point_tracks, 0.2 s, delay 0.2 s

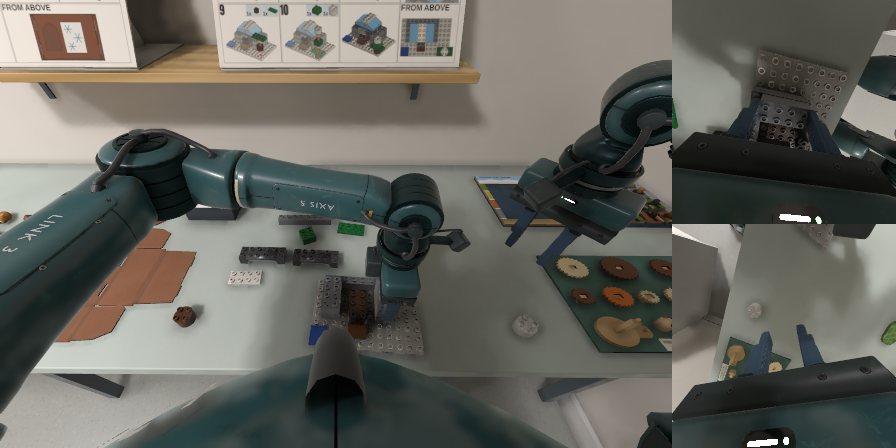R 290 34 389, 1 69 72, -63 -55 54, 35. L 89 125 454, -1 70 72, -8 71 -69, 62. Base. Head 0 46. Camera 460, 0 -70 -72
0: (582.6, 181.1, 0.302)
1: (548.4, 257.5, 0.374)
2: (510.1, 235.2, 0.404)
10: (398.4, 252.1, 0.368)
11: (387.5, 317.1, 0.425)
12: (384.7, 274.3, 0.482)
base: (0.000, 0.000, 0.000)
head: (0.000, 0.799)

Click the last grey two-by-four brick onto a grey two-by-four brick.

0: (582.0, 181.2, 0.304)
1: (548.0, 257.3, 0.375)
2: (509.9, 235.2, 0.405)
10: (396.5, 258.4, 0.379)
11: (386.0, 318.2, 0.440)
12: (383.7, 281.1, 0.490)
